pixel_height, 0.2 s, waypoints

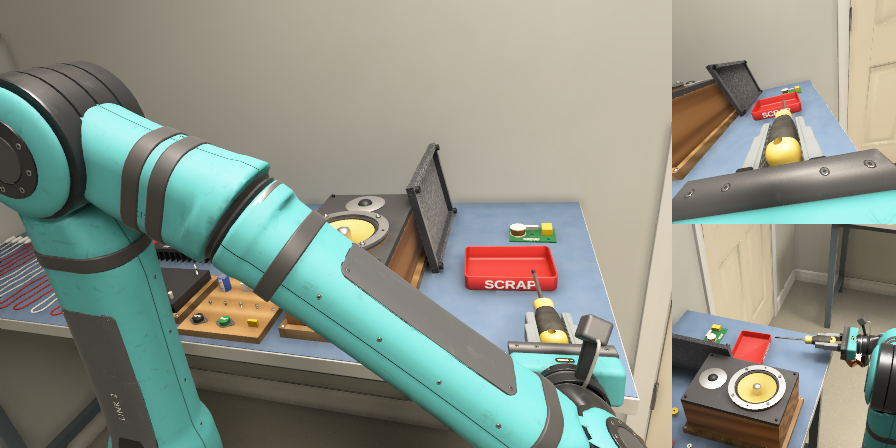R 218 405 482, 25 8 97, 97 0 -25, 33. Camera 476, -6 42 91, 99 15 0

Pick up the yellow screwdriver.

R527279135486487503490
